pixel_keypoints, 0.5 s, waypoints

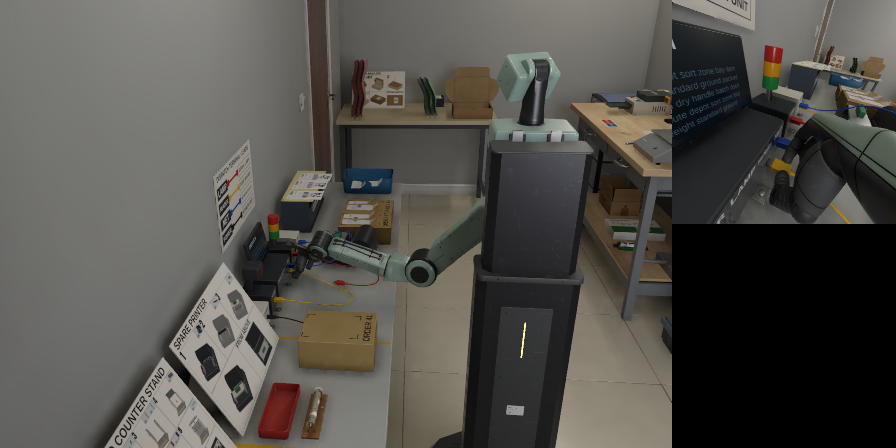R -150 182 2152, -41 80 45, 6 -47 88, 4, tips 23 39 129, 24 70 131, 8 54 76, -13 51 67. Base. Camera 1059, -3 -91 -40

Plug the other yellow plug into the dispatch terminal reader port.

R469535500457574502457571498t502520490i505479485m500499500r500500500 B500500500
